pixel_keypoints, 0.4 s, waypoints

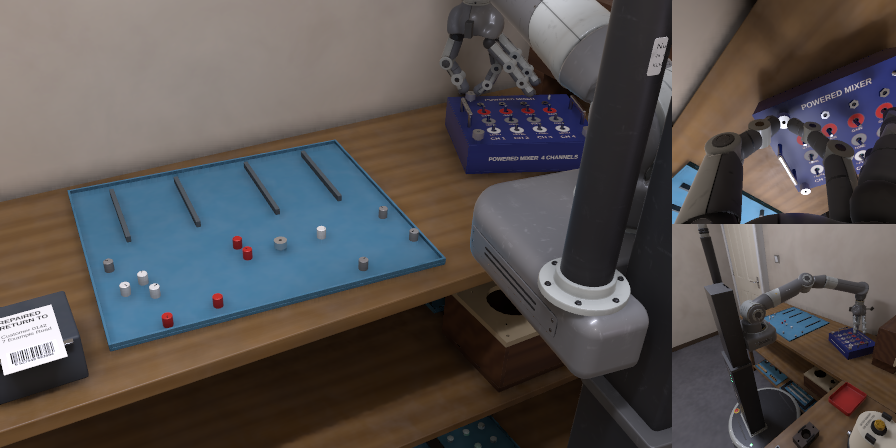R 285 -293 1630, 4 84 53, 93 17 -33, 9, tips 0 -17 176, 30 125 157, 0 15 178, -30 124 157. Base. Camera 1549, 0 -84 -55

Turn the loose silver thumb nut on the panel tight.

R637206501627287504639294495t500501499i500500500m500501501r500500500 B500500500
